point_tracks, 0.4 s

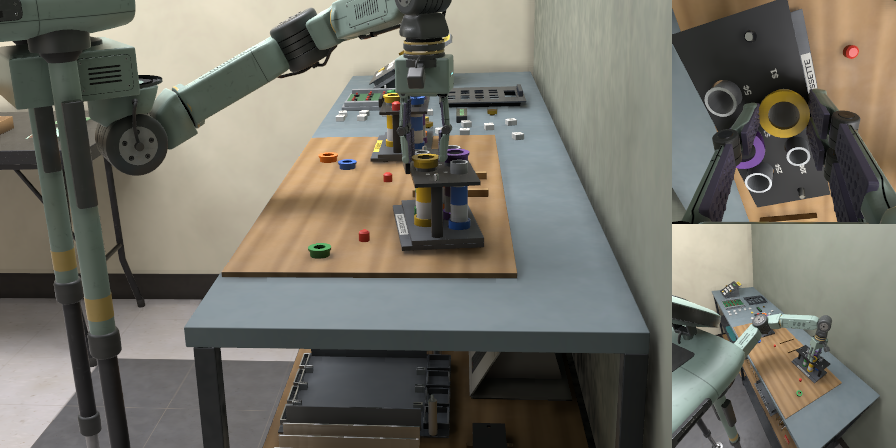R 143 -119 1467, 4 95 30, -96 -4 26, 42. Base. Camera 502, -5 -95 -31
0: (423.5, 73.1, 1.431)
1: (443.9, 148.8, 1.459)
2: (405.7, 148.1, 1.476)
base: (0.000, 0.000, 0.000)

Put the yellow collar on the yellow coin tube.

0: (423.5, 73.3, 1.431)
1: (448.7, 149.1, 1.457)
2: (401.1, 148.2, 1.478)
